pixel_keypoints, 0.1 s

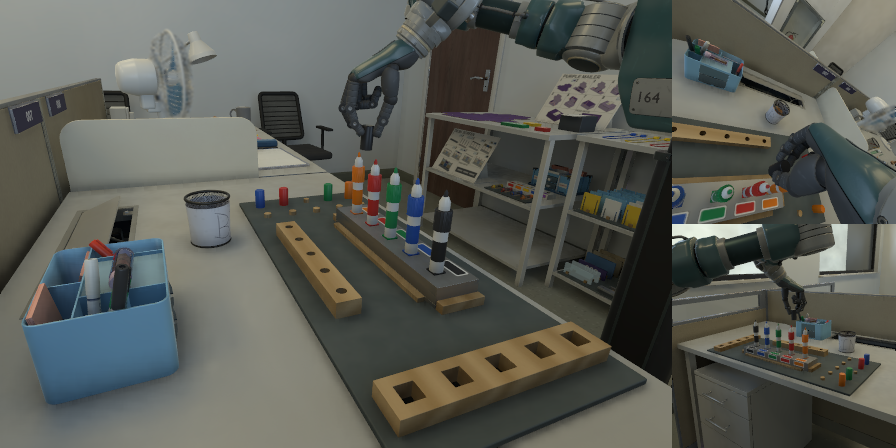R 56 -158 652, -4 93 36, -99 -7 8, 12, tips 15 35 125, 22 62 124, 3 63 122, -10 40 66, -21 39 59. Base. Camera 304, 3 -93 -36

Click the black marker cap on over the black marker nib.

R558229424557357430545356427t500516495i499493497m501493497r500500499l500500500 B500500500
